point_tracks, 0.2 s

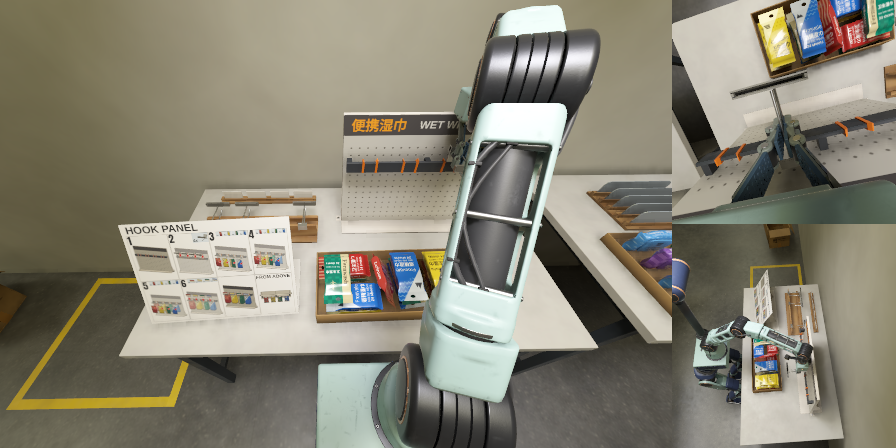R 341 -171 670, 0 72 70, -100 1 -1, 3. Base. Camera 716, 0 -66 -75
0: (475.2, 117.2, 0.587)
1: (461.8, 161.4, 0.670)
2: (453.7, 161.4, 0.670)
base: (0.000, 0.000, 0.000)

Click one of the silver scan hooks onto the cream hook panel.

0: (471.8, 125.2, 0.601)
1: (458.6, 167.4, 0.685)
2: (451.6, 167.4, 0.685)
